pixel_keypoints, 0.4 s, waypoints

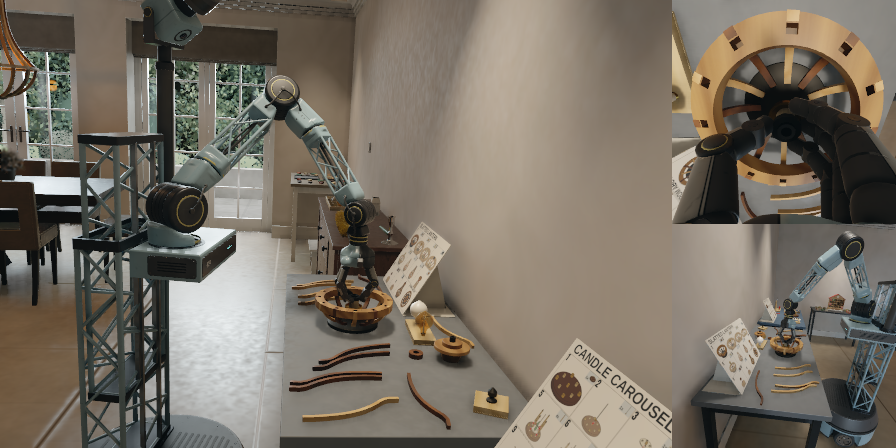R 64 236 1755, -5 98 19, -100 -5 0, 34, tips 0 -25 175, 30 14 175, 0 32 180, -30 16 176. Base. Camera 674, 5 -98 -20

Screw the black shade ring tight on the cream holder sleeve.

R520553501527605501508604501t500493500i500509501m500506500r500508501
